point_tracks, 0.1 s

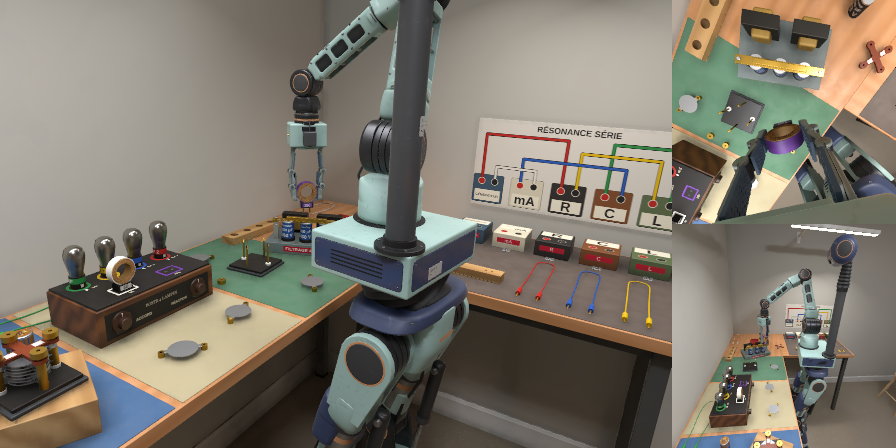R -79 -86 1325, -2 95 30, 97 -5 24, 53. Base. Camera 536, 3 -95 -30
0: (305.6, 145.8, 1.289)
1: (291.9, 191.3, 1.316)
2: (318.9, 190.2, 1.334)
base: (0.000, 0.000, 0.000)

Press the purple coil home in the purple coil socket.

0: (282.2, 146.6, 1.267)
1: (270.9, 193.0, 1.292)
2: (293.6, 191.5, 1.314)
